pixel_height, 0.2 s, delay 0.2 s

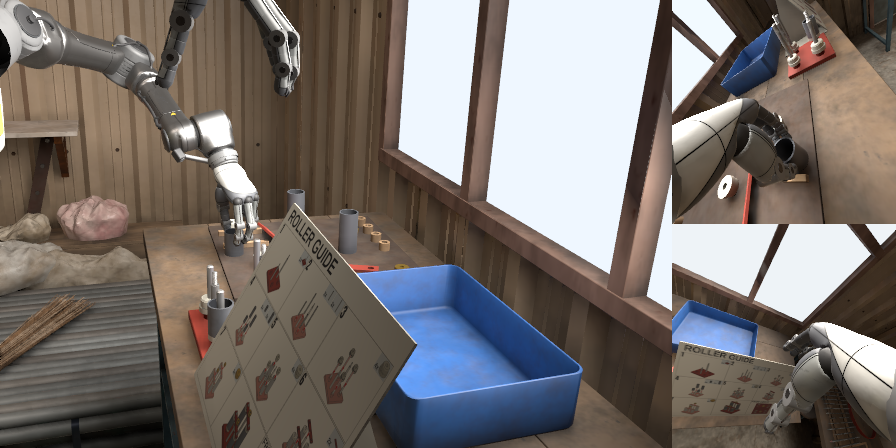R -110 99 718, 0 100 0, 100 0 -8, 104, tips 9 -10 133, 25 112 135, 7 113 135, -11 113 131. L -197 518 1374, 0 100 0, -65 0 76, 34, tips 14 -25 134, 26 -75 135, 7 -75 135, -11 -43 68. Base. Camera 569, 1 33 94, 100 -4 0

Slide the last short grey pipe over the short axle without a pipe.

R224076470 L234216095500498500485t501486496i499508498m499507498r500499495 B500500500
